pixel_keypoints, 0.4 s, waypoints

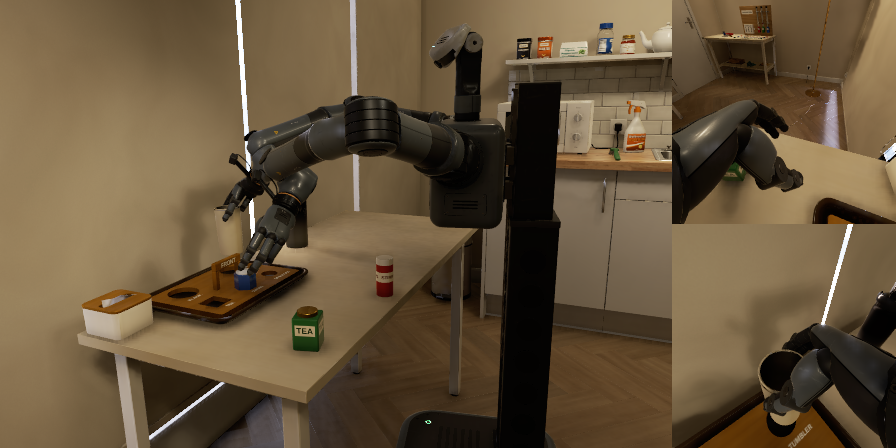R -312 -31 1569, -54 83 9, -17 -22 96, 62, tips 17 4 124, 27 81 125, 6 83 125, -14 42 57. L -188 78 1170, -55 83 11, -16 -23 96, 66, tips 16 -5 123, 27 -88 125, 6 -88 124, -13 -40 67. Base. Camera 1269, -3 -97 -24

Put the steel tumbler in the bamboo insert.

R411442496389498500389490492t502525499i499489499m500487498r500500500 L441483501412543503412562498t500500500i500500499m500500500r500500500 B500500500
